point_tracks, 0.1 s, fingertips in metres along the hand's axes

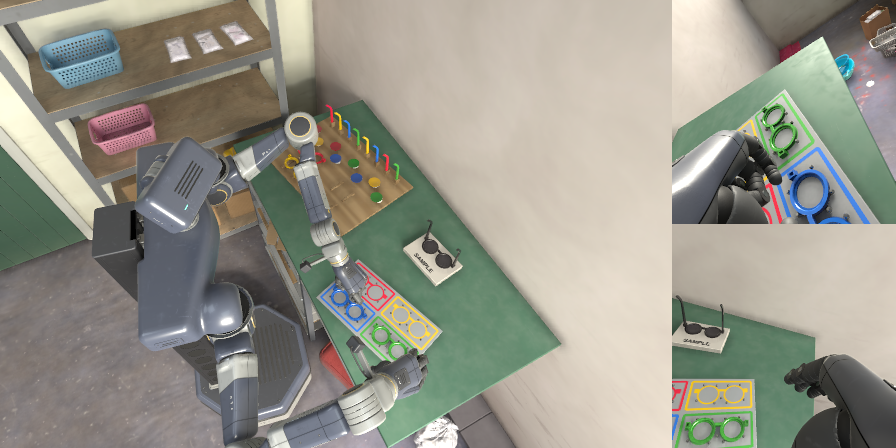R 128 314 952, -10 19 98, 95 -28 15, 96, tips 15 -12 123, 21 106 124, 4 106 125, -13 107 122, -28 104 102. L 39 219 1288, 1 58 82, -68 -60 43, 19, tips 16 -23 107, 17 -70 108, 6 -44 73, -9 -40 64, -21 -39 58. Base. Camera 1274, 0 -55 -83
0: (404.9, 369.2, 0.834)
1: (367.3, 370.1, 0.943)
2: (414.7, 353.0, 0.960)
3 thumb: (0.015, -0.012, 0.123)
4 index: (0.021, 0.106, 0.124)
5 middle: (0.004, 0.106, 0.125)
6 ring: (-0.013, 0.107, 0.122)
7 little: (-0.028, 0.104, 0.102)
10: (348.0, 275.6, 1.190)
11: (343.3, 290.0, 1.297)
12: (352.0, 298.4, 1.280)
13 thumb: (0.016, -0.023, 0.107)
14 index: (0.017, -0.070, 0.108)
15 middle: (0.006, -0.044, 0.073)
16 ring: (-0.009, -0.040, 0.064)
17 little: (-0.021, -0.039, 0.058)
base: (0.000, 0.000, 0.000)

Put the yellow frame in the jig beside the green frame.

0: (405.0, 369.1, 0.834)
1: (367.3, 370.0, 0.943)
2: (414.7, 353.0, 0.960)
10: (344.7, 261.1, 1.187)
11: (339.8, 276.5, 1.294)
12: (348.5, 285.0, 1.277)
14 index: (0.016, -0.070, 0.108)
15 middle: (0.006, -0.044, 0.074)
16 ring: (-0.010, -0.040, 0.065)
17 little: (-0.021, -0.039, 0.060)
